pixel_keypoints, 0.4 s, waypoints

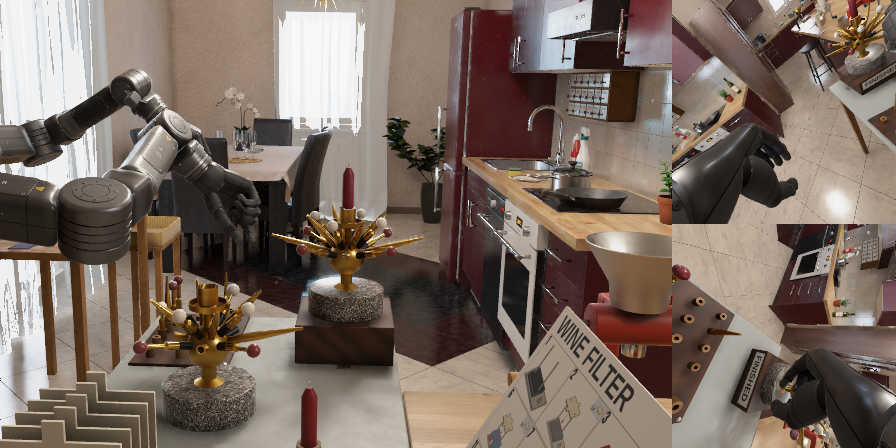R -166 22 1256, 46 84 -28, 50 2 87, 10, tips 15 29 124, 15 64 125, 6 44 74, -10 40 66, -21 39 60. L -336 -121 1586, 7 98 21, -99 9 -7, 26, tips 15 -26 125, 21 -67 125, 4 -67 125, -12 -67 122, -28 -70 109. Base. Camera 1391, 2 -98 -20

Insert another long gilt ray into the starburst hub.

R357506574386572570395568563t500499500i500500500m500500500l500500500 L346340500344421500361418500t500500500i500500499m499500500r500500500l500500500 B500500500
